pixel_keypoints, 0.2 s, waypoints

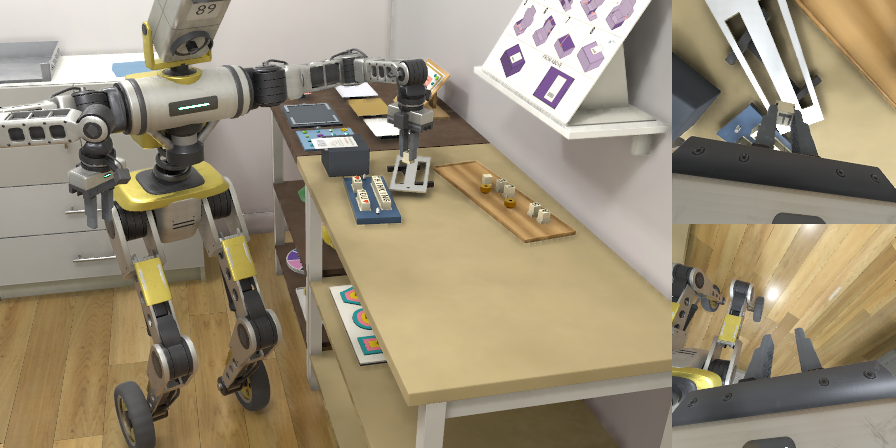R -480 -12 1575, -12 86 50, -49 38 -78, 30. L 183 -179 1965, -1 90 44, 70 32 -64, 19. Base. Camera 792, 1 -90 -44

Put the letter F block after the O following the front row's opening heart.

R263411500 L565327493568398495558394491 B500500500
